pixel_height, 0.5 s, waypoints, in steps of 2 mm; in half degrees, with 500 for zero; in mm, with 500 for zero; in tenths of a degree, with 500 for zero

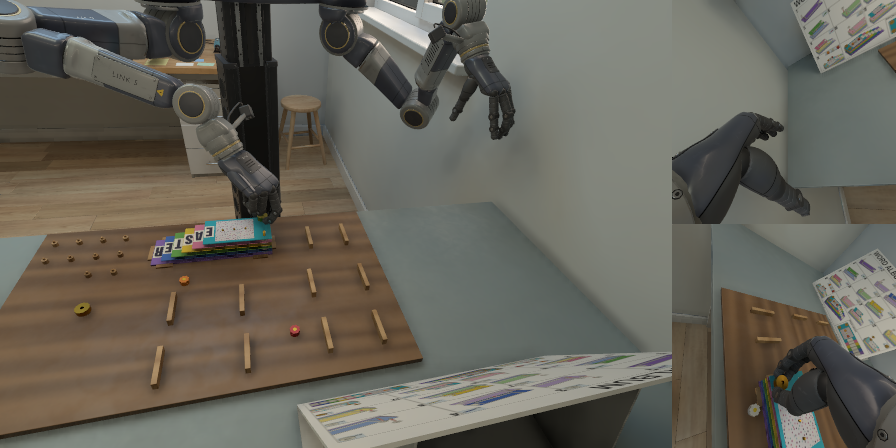R -120 439 579, -1 100 0, 91 1 -42, 13, tips 15 34 124, 24 60 126, 6 63 125, -10 40 61, -20 39 55. L 333 279 746, 2 100 -3, -56 4 83, 96, tips 15 12 123, 21 -106 124, 4 -106 125, -13 -107 122, -28 -104 102. Base. Camera 1311, 5 62 79, 100 -8 0

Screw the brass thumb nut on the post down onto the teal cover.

R261213436499600500488t502513496i498492497m500494498r500500497l500501497 L473123516500500500500t500500500 B500500500
